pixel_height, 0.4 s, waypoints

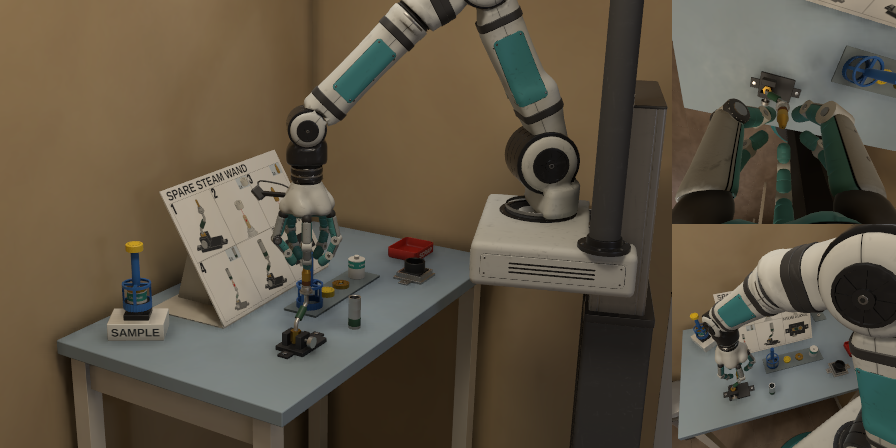R -49 636 1777, 1 100 1, 95 -1 32, 42, tips 0 -29 146, 27 -9 147, 17 24 146, -17 23 147, -27 -9 147. Base. Camera 814, 0 31 95, 100 -1 0

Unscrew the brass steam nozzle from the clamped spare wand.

R306270149499501501499t500500500i500500500m500500500r501499500l500500500 B500500500
